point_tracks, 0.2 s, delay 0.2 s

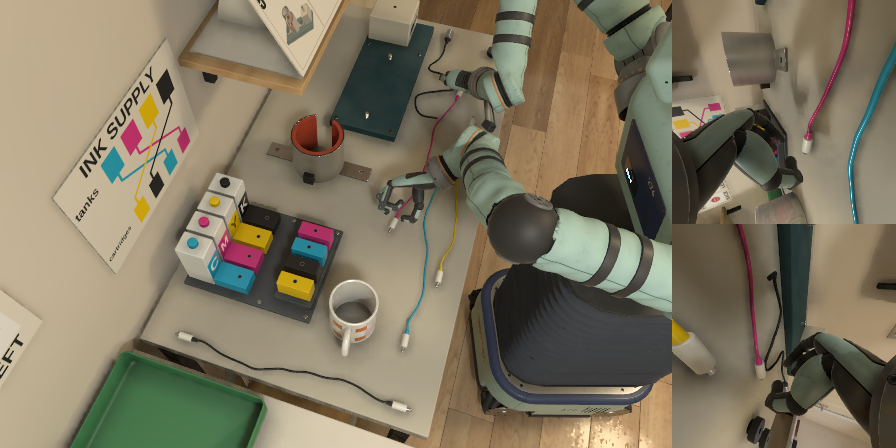R 286 -319 1232, 31 -20 93, -90 -38 22, 13, tips 14 21 90, 14 57 91, 5 37 62. L 112 -10 1053, -31 91 29, 90 37 -22, 13, tips 14 -21 91, 14 -57 91, 5 -37 62. Base. Camera 1739, 0 -50 -87
0: (455.5, 79.9, 1.120)
1: (467.9, 85.0, 1.228)
2: (454.1, 80.2, 1.235)
3: (0.014, 0.021, 0.090)
4: (0.014, 0.057, 0.091)
5: (0.005, 0.037, 0.062)
10: (414.0, 159.8, 1.018)
11: (400.4, 221.1, 1.049)
12: (384.6, 214.7, 1.056)
13: (0.014, -0.021, 0.091)
14: (0.014, -0.057, 0.091)
15: (0.005, -0.037, 0.062)
base: (0.000, 0.000, 0.000)

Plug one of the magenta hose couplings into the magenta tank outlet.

0: (453.4, 89.2, 1.145)
1: (465.5, 93.6, 1.253)
2: (451.7, 89.0, 1.261)
4: (0.014, 0.057, 0.092)
5: (0.006, 0.037, 0.063)
10: (411.6, 168.3, 1.041)
11: (398.2, 227.9, 1.073)
12: (382.7, 221.4, 1.081)
